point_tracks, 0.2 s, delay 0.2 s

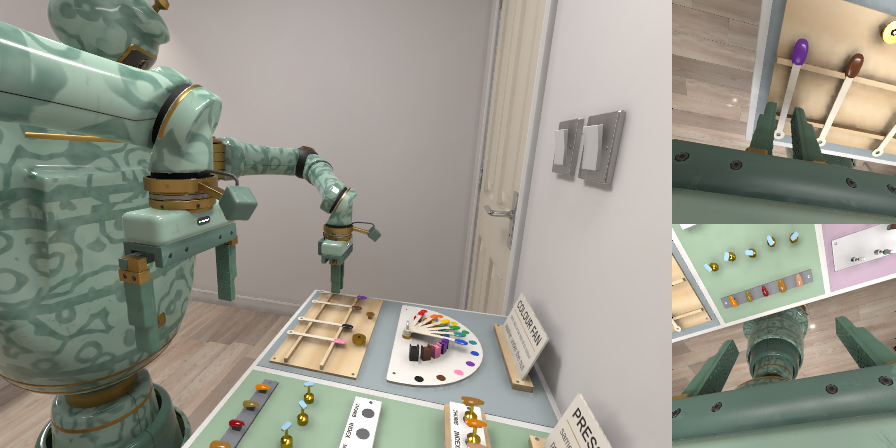R -161 98 386, -2 97 23, -34 21 -92, 110. L 3 150 831, -2 97 23, -28 21 -94, 18. Base. Camera 366, 2 -97 -23
0: (183.0, 204.9, 0.358)
1: (227.8, 288.0, 0.445)
2: (142.4, 340.3, 0.326)
10: (337.2, 236.9, 0.804)
11: (334.2, 287.8, 0.813)
12: (338.5, 281.8, 0.849)
base: (0.000, 0.000, 0.000)

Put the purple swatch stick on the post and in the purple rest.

0: (183.1, 205.0, 0.358)
1: (227.9, 288.1, 0.445)
2: (142.5, 340.5, 0.326)
10: (337.5, 241.6, 0.806)
11: (334.4, 292.4, 0.815)
12: (338.7, 286.2, 0.851)
